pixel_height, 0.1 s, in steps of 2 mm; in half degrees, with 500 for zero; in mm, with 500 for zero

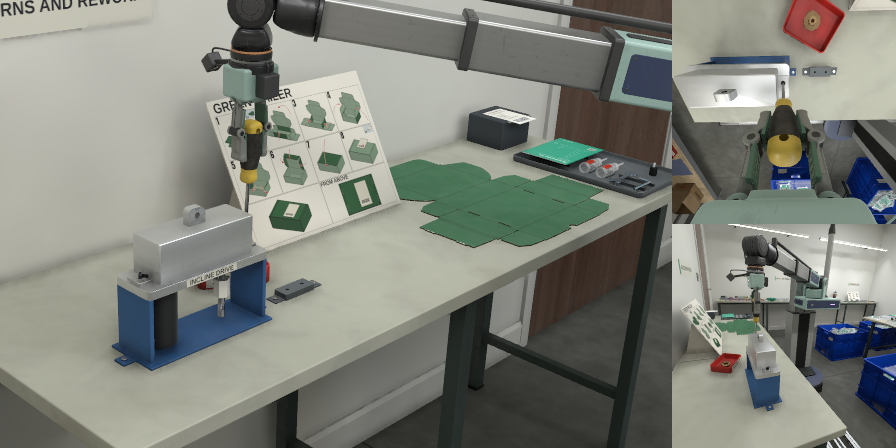R -111 511 1558, 0 100 0, 67 0 75, 31. Camera 1581, 2 38 93, 100 -5 0

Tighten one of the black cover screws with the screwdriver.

R248149533500545500490
